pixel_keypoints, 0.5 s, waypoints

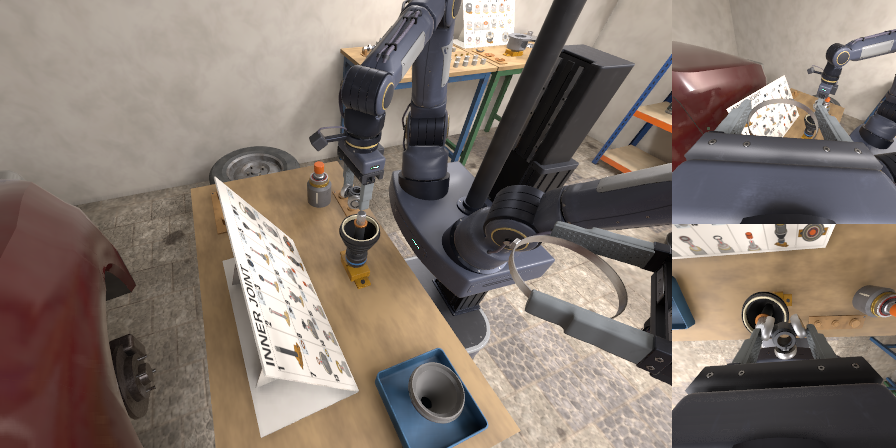R 43 -66 671, -4 70 71, -42 -66 62, 63. L 200 39 278, -79 -32 52, 60 -55 58, 92. Base. Camera 656, 4 -70 -71

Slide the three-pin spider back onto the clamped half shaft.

R532399465533486474517456464 L888661500727515489707620514 B500500500
